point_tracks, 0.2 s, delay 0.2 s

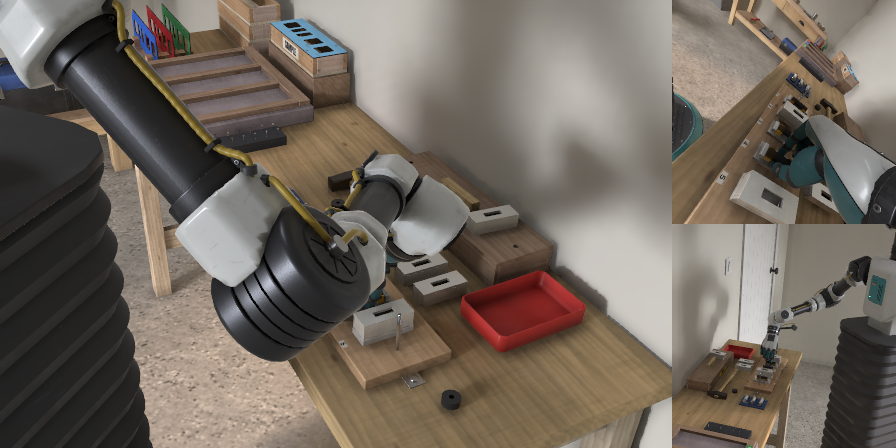R 40 97 1051, -4 81 59, -46 -54 71, 3, tips 15 33 125, 16 60 126, 7 43 75, -10 40 66, -22 39 60. Base. Camera 1504, 1 -83 -55
0: (369.5, 223.1, 0.981)
1: (368.0, 297.9, 1.043)
2: (359.9, 287.8, 1.059)
3: (0.015, 0.033, 0.125)
4: (0.016, 0.060, 0.126)
5: (0.007, 0.043, 0.075)
6: (-0.010, 0.040, 0.066)
7: (-0.022, 0.039, 0.060)
base: (0.000, 0.000, 0.000)

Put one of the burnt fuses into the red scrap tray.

0: (375.5, 203.1, 0.965)
1: (372.8, 280.1, 1.027)
2: (366.3, 271.4, 1.042)
3: (0.016, 0.047, 0.120)
4: (0.018, 0.045, 0.121)
5: (0.007, 0.044, 0.070)
6: (-0.010, 0.040, 0.062)
7: (-0.020, 0.039, 0.055)
